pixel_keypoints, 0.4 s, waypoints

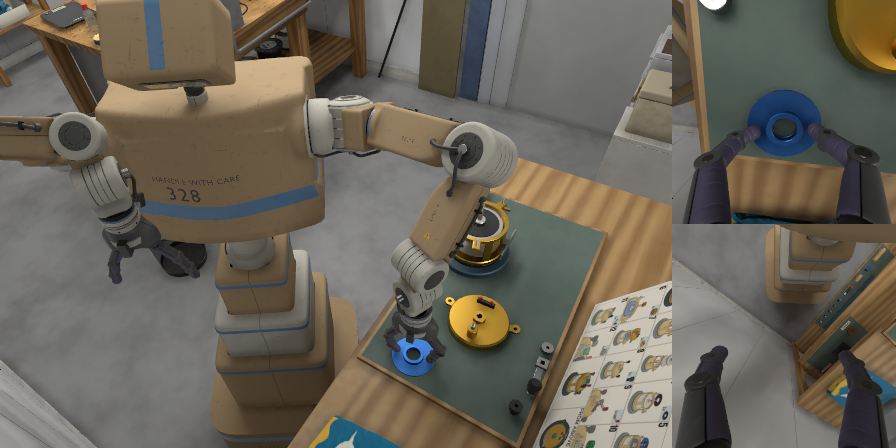R -337 95 920, 8 67 74, 100 -7 -5, 126, tips 0 -74 146, 0 74 147. L 164 273 1048, 8 67 74, 92 24 -32, 55, tips 0 36 146, 0 -35 146. Base. Camera 999, -8 -67 -74

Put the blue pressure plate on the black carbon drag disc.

R295511500 L578646502589697504562683500t500496500i500505500 B500500500
